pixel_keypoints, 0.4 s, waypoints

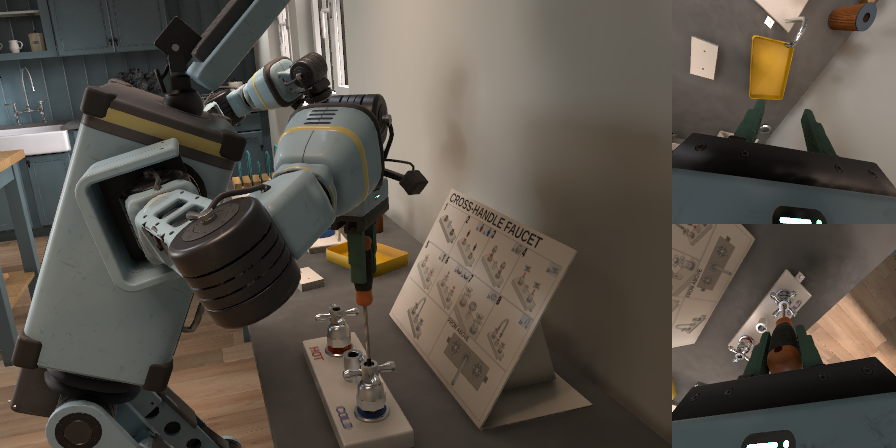R 39 64 842, 6 96 28, -37 28 -88, 33. L 6 -192 1511, 34 85 40, 74 -51 44, 50. Base. Camera 570, -7 -95 -29

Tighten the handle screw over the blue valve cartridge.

R523447502534569477520572527 L485321500511377500491395500 B500500500
